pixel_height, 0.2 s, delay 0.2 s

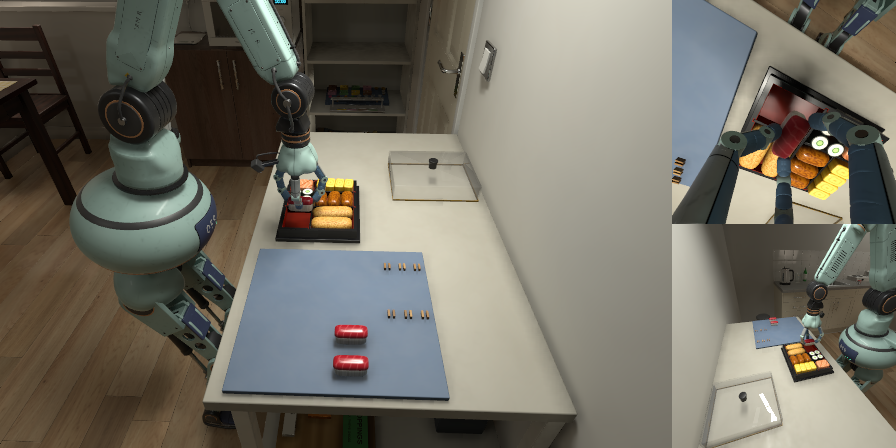R -85 556 797, 0 100 0, 8 0 100, 44, tips 0 -11 147, 34 20 147, -34 19 147. Base. Camera 641, 0 62 79, 100 0 0

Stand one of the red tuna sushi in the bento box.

R296196081501500500485t500503499i496498499m504498499 B500500500
